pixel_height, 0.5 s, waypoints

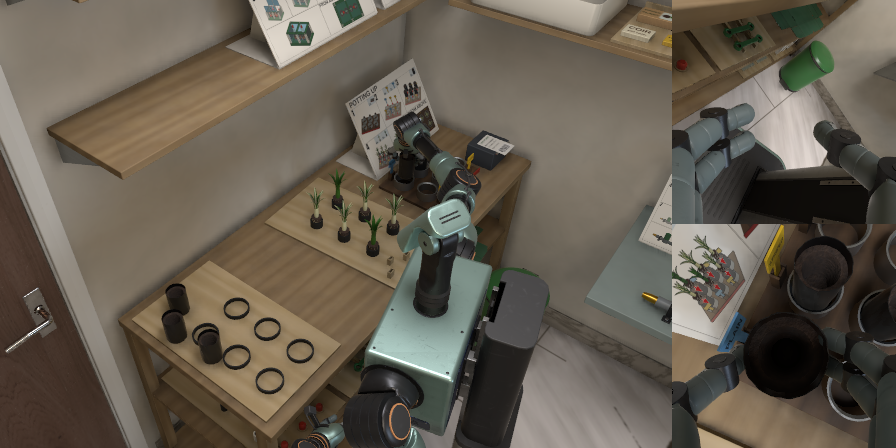R 245 1283 1760, 9 87 48, 98 0 -19, 50, tips 0 -33 145, 12 34 147, -12 34 147. L 24 1395 835, 40 53 74, 80 -60 0, 44, tips 0 31 145, 12 -30 147, -12 -30 147. Base. Camera 1409, 0 67 74, 100 0 0

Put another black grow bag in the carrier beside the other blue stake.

R404165096498500500486t500517495i500486497m500486497 L344418014500500500501t500500500i500499500m500499500 B500500500
